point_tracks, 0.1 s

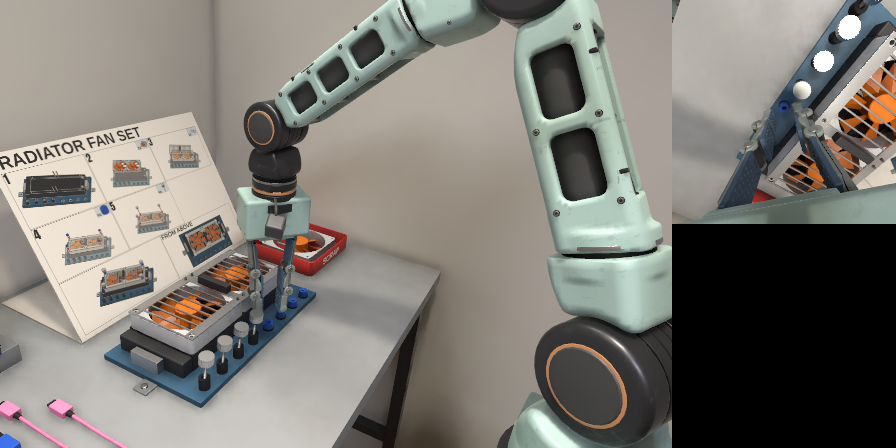R -105 119 768, -9 91 42, -91 9 -40, 25. Base. Camera 505, 9 -90 -42
0: (271.4, 230.0, 0.718)
1: (282.2, 295.7, 0.777)
2: (254.8, 300.1, 0.759)
base: (0.000, 0.000, 0.000)

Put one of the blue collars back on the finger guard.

0: (271.2, 239.0, 0.724)
1: (281.8, 303.5, 0.783)
2: (254.6, 308.0, 0.765)
